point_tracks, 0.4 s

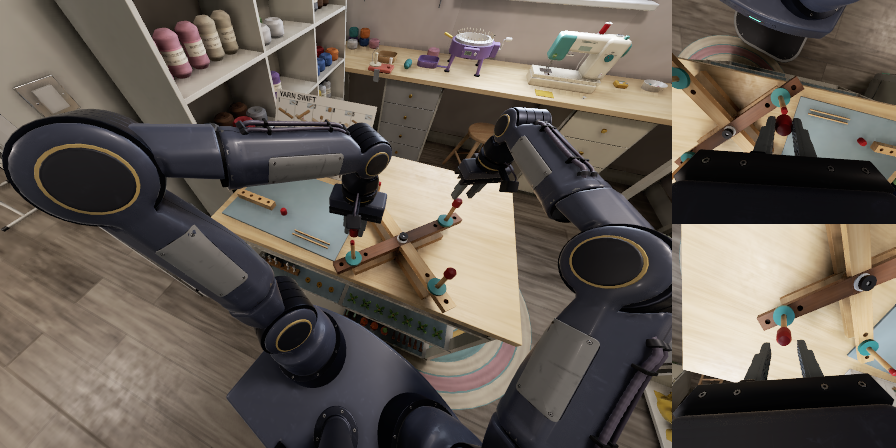R 363 -86 640, -1 47 88, -100 8 -6, 36. L 45 14 544, -1 59 81, -96 -22 15, 23. Base. Head 37 54. Camera 674, 0 -59 -81
0: (487.9, 163.2, 0.534)
1: (471.5, 192.3, 0.642)
2: (452.7, 193.6, 0.639)
10: (357.7, 194.3, 0.447)
11: (344.8, 226.6, 0.547)
12: (362.0, 230.6, 0.540)
base: (0.000, 0.000, 0.000)
head: (0.651, 0.936)

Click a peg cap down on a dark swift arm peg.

0: (482.4, 171.4, 0.554)
1: (461.6, 198.7, 0.661)
2: (455.0, 199.2, 0.660)
10: (356.4, 200.8, 0.464)
11: (348.4, 232.1, 0.562)
12: (356.2, 233.9, 0.559)
